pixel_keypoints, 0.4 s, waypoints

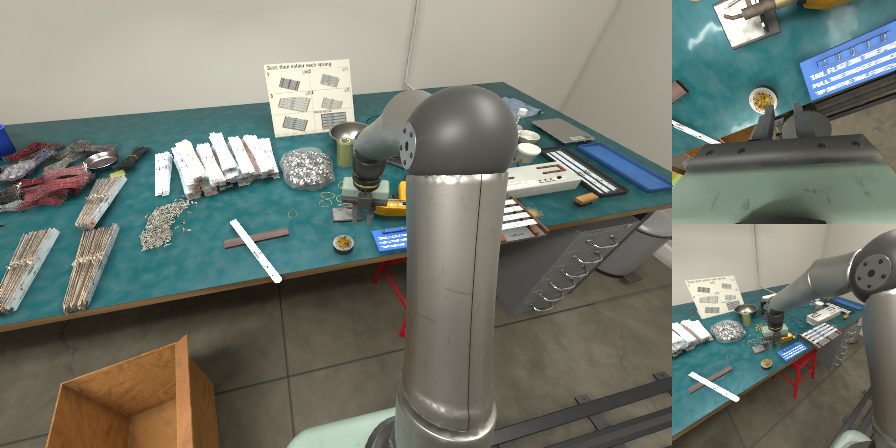R 70 -12 778, -2 70 71, 99 10 -7, 27. Base. Camera 640, 0 -72 -70

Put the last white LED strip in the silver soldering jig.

R471446478464502473482497490
